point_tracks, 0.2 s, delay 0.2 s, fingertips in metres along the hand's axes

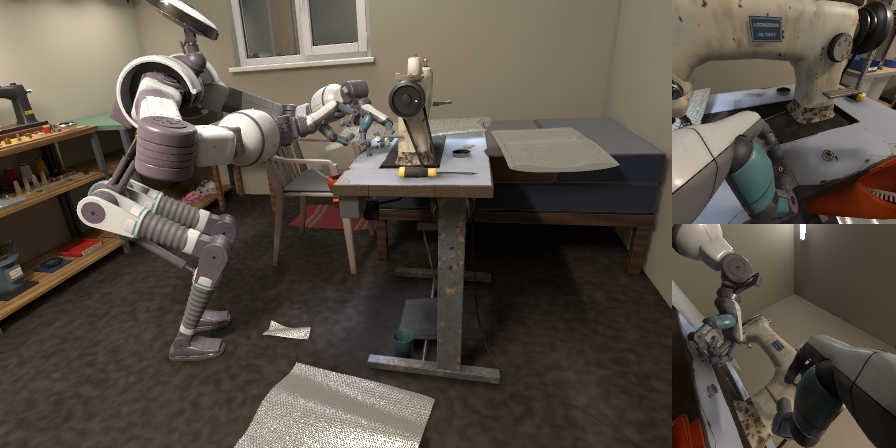R 67 -294 1373, 90 40 18, 38 -92 13, 13, tips 24 35 134, 26 82 135, 9 55 93. L 142 -276 1576, -13 99 -9, -94 -9 34, 17, tips 24 -32 133, 25 -84 136, 9 -54 92. Base. Camera 1132, -8 -92 -39
0: (321.9, 112.6, 1.350)
1: (354.5, 134.1, 1.370)
2: (358.4, 124.7, 1.375)
3 thumb: (0.024, 0.035, 0.134)
4 index: (0.026, 0.082, 0.135)
5 middle: (0.009, 0.055, 0.093)
10: (378.4, 114.4, 1.587)
11: (369.4, 146.3, 1.582)
12: (379.2, 146.6, 1.569)
13 thumb: (0.024, -0.032, 0.133)
14 index: (0.025, -0.084, 0.136)
15 middle: (0.009, -0.054, 0.092)
base: (0.000, 0.000, 0.000)

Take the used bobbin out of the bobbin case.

0: (321.9, 112.6, 1.350)
1: (354.5, 134.1, 1.370)
2: (358.4, 124.9, 1.375)
4 index: (0.026, 0.081, 0.135)
10: (383.9, 117.3, 1.594)
11: (369.4, 146.4, 1.584)
12: (378.3, 147.4, 1.564)
13 thumb: (0.025, -0.032, 0.133)
15 middle: (0.009, -0.055, 0.092)
